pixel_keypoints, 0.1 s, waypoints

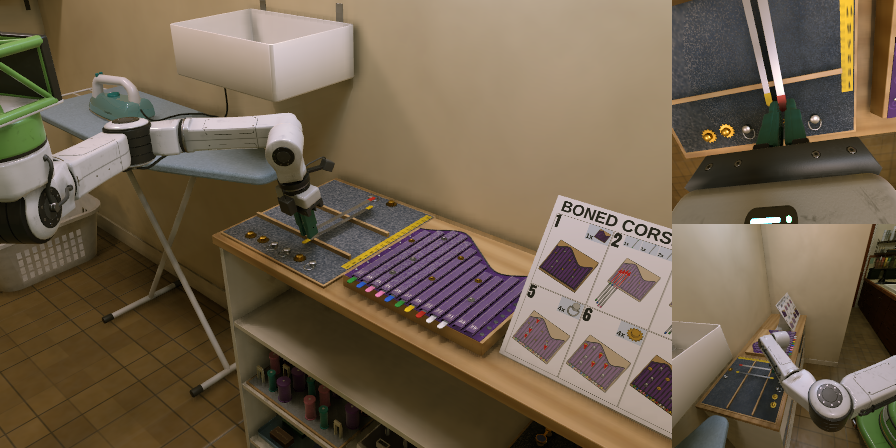R -62 14 1405, 19 76 62, 72 31 -61, 10. Base. Camera 752, -3 -88 -48

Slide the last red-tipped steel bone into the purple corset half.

R460444500469504498475509502 B500500500
